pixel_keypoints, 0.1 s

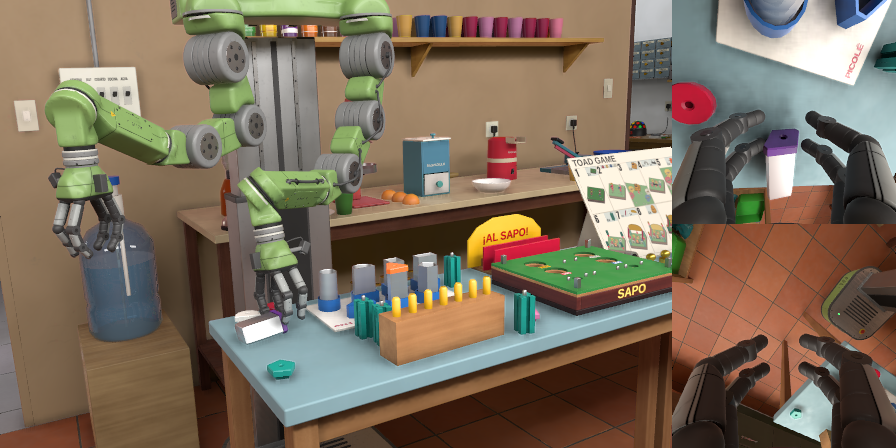R -445 42 1088, 5 98 20, 47 -20 86, 34, tips 19 -25 146, 18 25 146, -18 25 146, -18 -25 146. L -103 181 1188, 18 98 4, 60 -8 -80, 44, tips 19 31 146, 18 -29 146, -18 -29 146, -18 29 146. Base. Camera 1236, -5 -98 -20

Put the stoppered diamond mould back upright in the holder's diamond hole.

R249436499t500500500i500500500m500500500r500500500 L437551501457639498439637502t500501501i500496500m500496501r500504501 B500500500
